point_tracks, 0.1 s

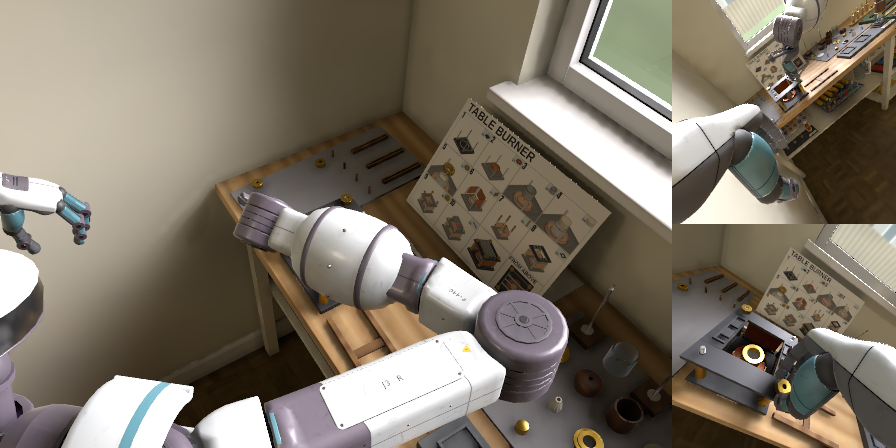R -28 89 1212, 0 66 75, 89 -34 30, 22, tips 20 36 153, 34 79 155, 9 78 154. L -519 29 1106, 1 66 75, -93 28 -23, 58, tips 21 -19 153, 30 -97 154, 6 -97 155. Base. Camera 1100, 0 -66 -75
0: (320.4, 228.6, 1.121)
1: (311.9, 270.8, 1.205)
2: (330.5, 263.3, 1.218)
3: (0.020, 0.036, 0.153)
4: (0.034, 0.079, 0.155)
5: (0.009, 0.078, 0.154)
10: (28.7, 193.4, 1.016)
11: (32.1, 244.5, 1.097)
12: (76.0, 232.6, 1.115)
13: (0.021, -0.019, 0.153)
14: (0.030, -0.097, 0.154)
15: (0.006, -0.097, 0.155)
base: (0.000, 0.000, 0.000)

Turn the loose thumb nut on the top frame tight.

0: (320.3, 228.6, 1.122)
1: (311.3, 271.8, 1.204)
2: (331.4, 263.5, 1.218)
3: (0.021, 0.035, 0.153)
4: (0.034, 0.082, 0.155)
5: (0.009, 0.081, 0.154)
10: (28.9, 193.6, 1.015)
11: (32.3, 244.7, 1.096)
12: (76.1, 232.7, 1.114)
13: (0.022, -0.019, 0.153)
14: (0.030, -0.098, 0.155)
15: (0.006, -0.097, 0.154)
